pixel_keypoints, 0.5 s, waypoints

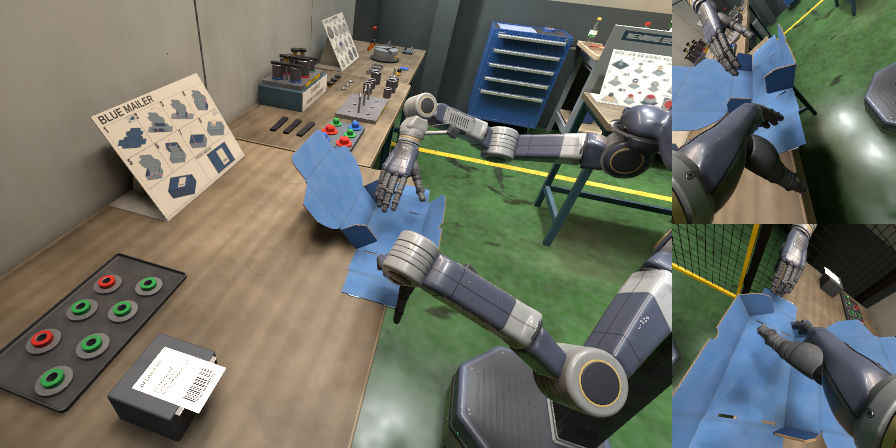R 177 -75 1000, -1 81 59, -47 51 -72, 52, tips 78 72 95, 25 135 105, 4 141 113, -16 126 112, -34 107 101. L 131 151 779, -7 79 61, -15 60 -79, 96, tips 15 12 123, 21 -106 124, 4 -106 126, -12 -107 121, -28 -105 102. Base. Camera 1481, 8 -79 -61

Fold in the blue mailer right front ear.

R571396502568450494562462511t478532480i501508491m500513488r498518486l494515485 L571538505560631509561574501t500490501i500509501m500508499r500509500l501506503 B500500500
